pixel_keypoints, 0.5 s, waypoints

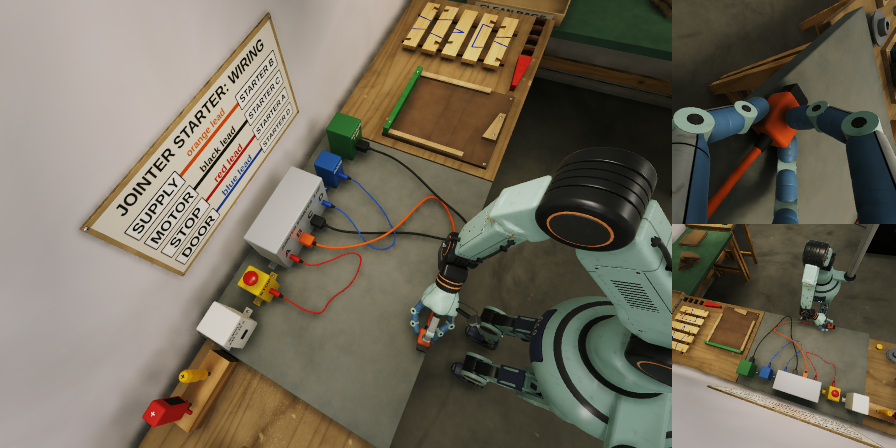R 235 291 813, -24 91 33, -96 -17 -23, 22, tips 0 -22 146, 9 6 141, -20 15 146. Base. Camera 908, -11 -41 -91

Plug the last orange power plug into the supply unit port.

R607604469595663469585662472t500511496i500500501m512484493 B500500500
